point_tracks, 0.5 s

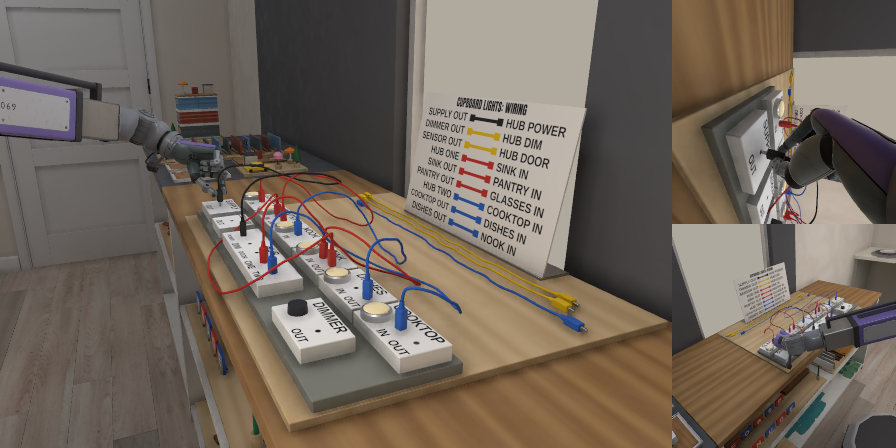R -268 -75 1201, 44 81 -39, 84 -22 49, 0, tips 16 39 121, 16 62 122, 7 33 71, -8 30 65, -17 31 58. Base. Camera 1212, -1 -95 -30
0: (198.3, 149.5, 1.248)
1: (212.1, 190.5, 1.196)
2: (220.5, 188.8, 1.206)
3: (0.016, 0.039, 0.121)
4: (0.016, 0.062, 0.122)
5: (0.007, 0.033, 0.071)
6: (-0.008, 0.030, 0.065)
7: (-0.017, 0.031, 0.058)
base: (0.000, 0.000, 0.000)

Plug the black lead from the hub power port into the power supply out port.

0: (199.5, 150.5, 1.245)
1: (212.3, 193.4, 1.198)
2: (220.8, 191.8, 1.208)
3: (0.018, 0.049, 0.117)
4: (0.017, 0.053, 0.120)
5: (0.007, 0.033, 0.070)
6: (-0.008, 0.030, 0.064)
7: (-0.016, 0.031, 0.058)
